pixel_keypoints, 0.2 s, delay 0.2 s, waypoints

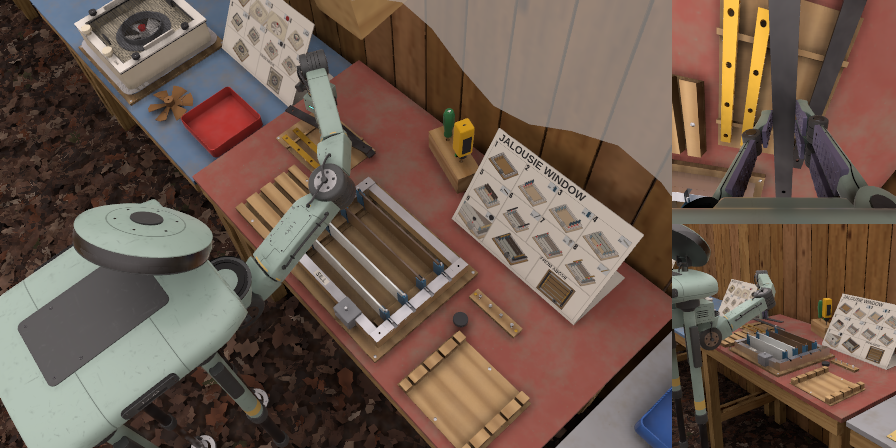R -28 -292 1882, 13 52 85, 61 -71 35, 26. Base. Camera 1520, -12 -52 -85

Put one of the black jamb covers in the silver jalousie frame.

R482315474486365475490350475 B500500500
